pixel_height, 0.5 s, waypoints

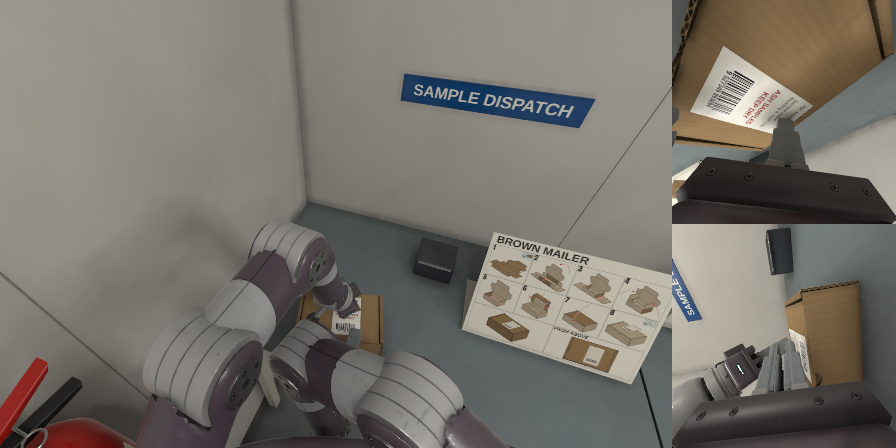R 48 768 389, 26 16 95, -1 99 -16, 8. L 38 781 501, 22 85 47, -46 -33 82, 0. Base. Camera 877, 0 70 72, 100 0 0

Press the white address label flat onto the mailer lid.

R393318161492489503501 L348309088493501502500
